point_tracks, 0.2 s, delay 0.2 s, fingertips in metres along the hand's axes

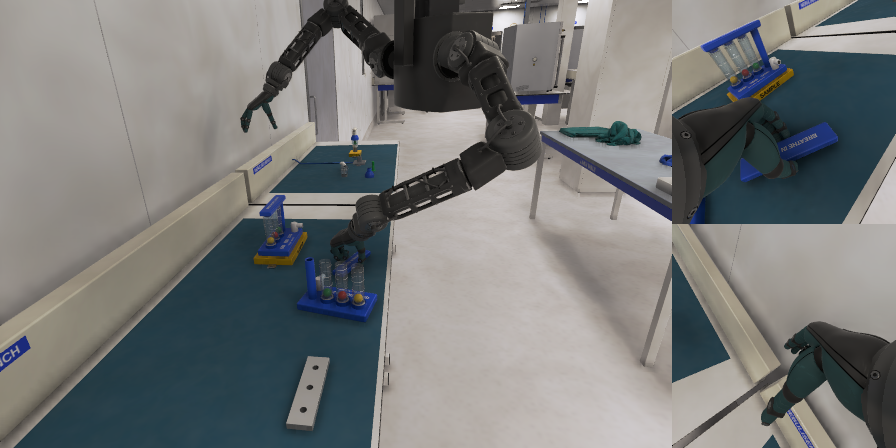R -300 -382 1568, 5 92 38, -94 18 -31, 96, tips 15 -12 123, 21 106 124, 4 106 125, -13 107 122. L 46 104 1140, 19 80 57, 83 18 -53, 38, tips 15 -19 124, 23 -73 126, 6 -71 125, -10 -40 66. Base. Camera 555, -5 -92 -38
0: (255.5, 95.2, 1.523)
1: (273.7, 125.3, 1.586)
2: (244.7, 128.3, 1.551)
3 thumb: (0.015, -0.012, 0.123)
4 index: (0.021, 0.106, 0.124)
5 middle: (0.004, 0.106, 0.125)
6 ring: (-0.013, 0.107, 0.122)
10: (343.3, 226.0, 1.072)
11: (359.5, 261.4, 1.124)
12: (342.5, 256.9, 1.155)
13 thumb: (0.015, -0.019, 0.124)
14 index: (0.023, -0.073, 0.126)
15 middle: (0.006, -0.071, 0.125)
16 ring: (-0.010, -0.040, 0.066)
base: (0.000, 0.000, 0.000)

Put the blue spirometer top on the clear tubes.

0: (255.5, 95.2, 1.523)
1: (273.7, 125.3, 1.586)
2: (244.7, 128.4, 1.551)
10: (343.3, 226.0, 1.071)
11: (356.7, 260.6, 1.129)
12: (345.2, 257.6, 1.150)
13 thumb: (0.015, -0.022, 0.124)
14 index: (0.023, -0.065, 0.126)
15 middle: (0.006, -0.068, 0.125)
16 ring: (-0.010, -0.041, 0.066)
